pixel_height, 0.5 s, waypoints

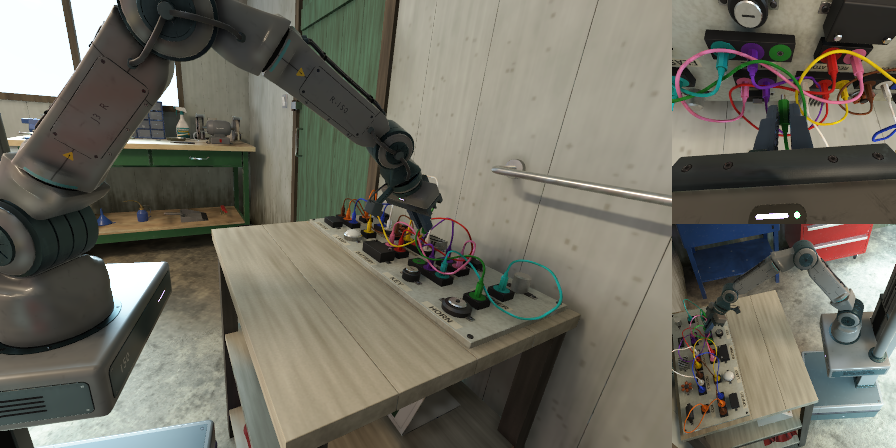R 209 197 637, 51 76 40, -62 0 79, 11. Base. Camera 318, 2 31 95, 100 -7 0

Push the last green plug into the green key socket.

R421227111501540500489 B500500500
